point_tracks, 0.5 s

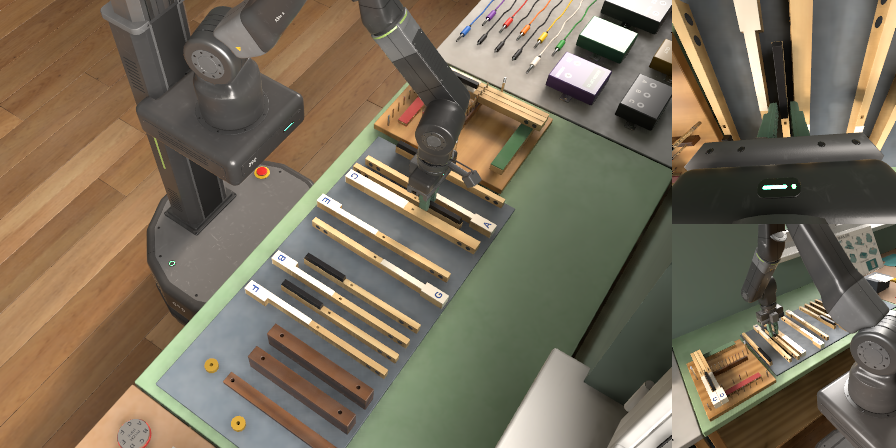R 191 -50 1496, 1 56 83, -59 67 -45, 17. Base. Camera 1258, -1 -56 -83
0: (432.8, 162.6, 1.397)
1: (431.5, 193.2, 1.504)
2: (422.0, 205.0, 1.488)
base: (0.000, 0.000, 0.000)

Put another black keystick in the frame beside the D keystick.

0: (433.2, 160.8, 1.392)
1: (429.8, 194.2, 1.495)
2: (424.6, 200.7, 1.486)
